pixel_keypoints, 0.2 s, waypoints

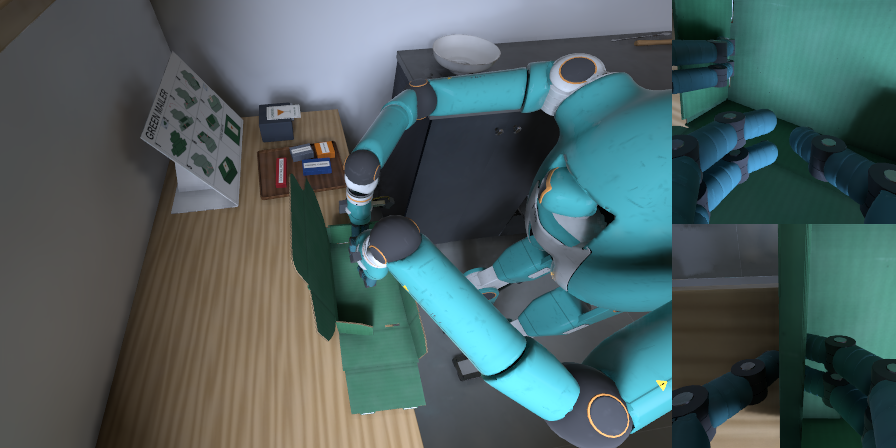R 52 25 828, 0 59 80, 16 79 -59, 3, tips 0 -7 144, 12 14 145, -12 13 144. L 52 82 672, -13 25 96, 22 95 -22, 7, tips 0 12 144, 12 -13 146, -12 -11 145. Base. Camera 1508, 0 -60 -80

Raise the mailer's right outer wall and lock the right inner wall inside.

R521472507518511503520519509t500520489i500486494m500489496 L519514560514537555513514554t500502501i500498501m500496501 B500500500
